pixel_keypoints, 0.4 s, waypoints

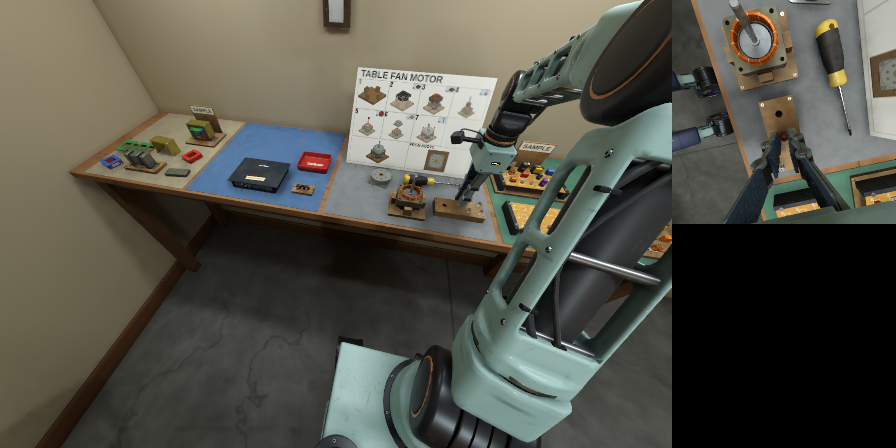R 361 -75 654, 0 62 78, 19 -77 61, 14. Base. Camera 522, 0 -63 -78

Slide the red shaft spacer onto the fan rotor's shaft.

R624357406606426425602418414 B500500500
